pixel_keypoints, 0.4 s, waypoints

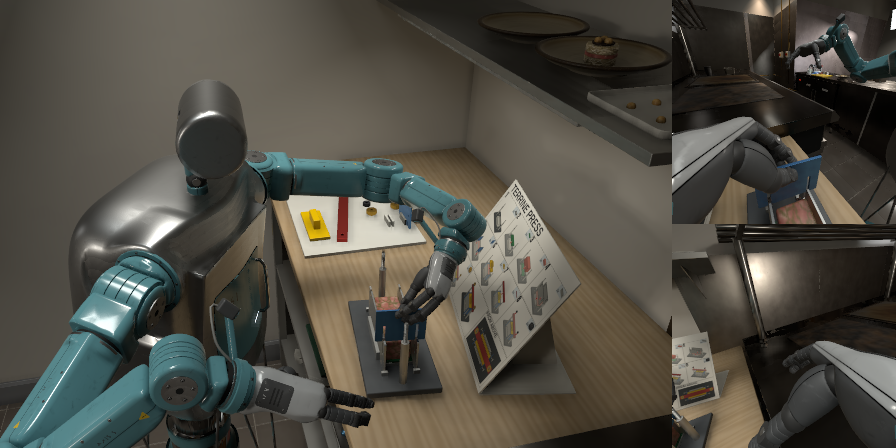R -11 232 850, 41 24 88, 85 26 -46, 96, tips 15 -12 123, 24 105 124, 6 106 125. L 130 171 1190, -65 70 29, -11 -46 88, 0, tips 15 -39 124, 24 -54 125, 6 -54 125. Base. Camera 893, 0 -87 -50

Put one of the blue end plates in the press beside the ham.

Rt500500500i500500500m500500500 L608585511564643511566652511t501489496i499506498m499506497 B500500500
